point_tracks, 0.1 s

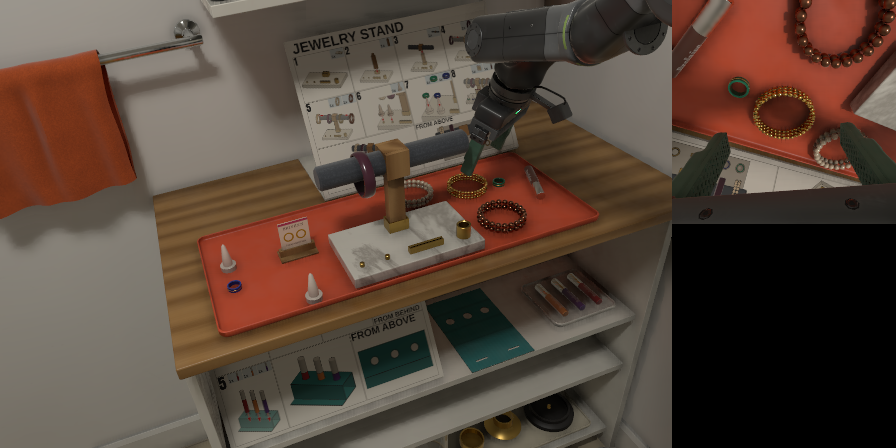R 256 -121 987, -13 67 73, -65 50 -57, 93. Base. Camera 569, -11 -82 -56
0: (506.9, 96.1, 0.899)
1: (498.4, 139.9, 1.019)
2: (465.7, 167.9, 0.954)
base: (0.000, 0.000, 0.000)

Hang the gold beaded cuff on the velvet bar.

0: (501.8, 100.8, 0.911)
1: (492.9, 144.1, 1.032)
2: (460.1, 171.0, 0.966)
